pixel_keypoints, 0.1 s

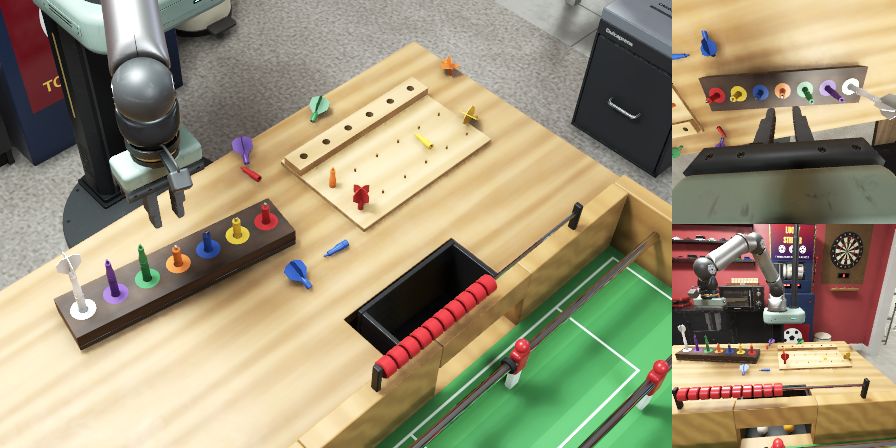R -234 -16 1306, -1 65 76, -82 43 -38, 24. Base. Camera 1130, 1 -65 -76

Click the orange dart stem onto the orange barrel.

R357359517380442516353462515 B500500500
